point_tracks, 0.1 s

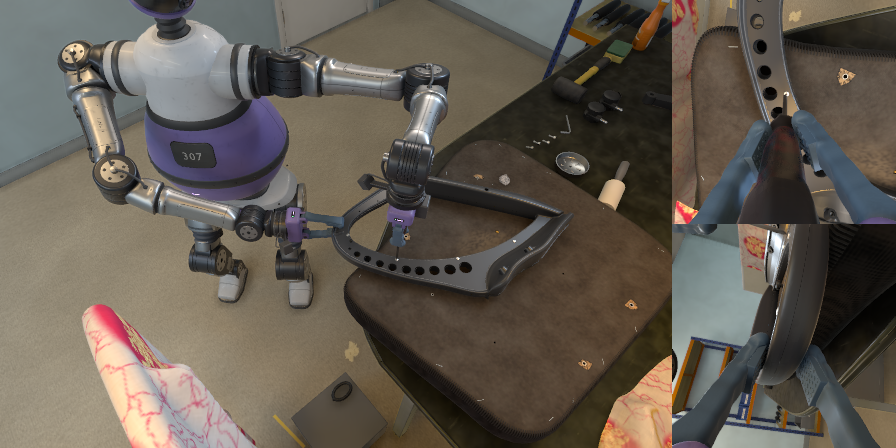R 4 8 1046, 100 5 -3, 0 58 82, 24. L 130 20 888, 3 59 81, 30 -78 55, 16. Camera 983, -3 -59 -81
0: (287.1, 223.9, 1.050)
1: (336.7, 220.9, 1.028)
2: (336.5, 231.4, 1.065)
10: (404.2, 195.4, 0.791)
11: (400.5, 225.9, 0.898)
12: (396.7, 239.9, 0.878)

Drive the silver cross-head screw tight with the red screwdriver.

0: (287.2, 224.3, 1.051)
1: (336.6, 224.1, 1.039)
2: (336.6, 228.9, 1.055)
10: (404.7, 195.6, 0.790)
11: (397.9, 229.1, 0.893)
12: (400.2, 237.0, 0.882)
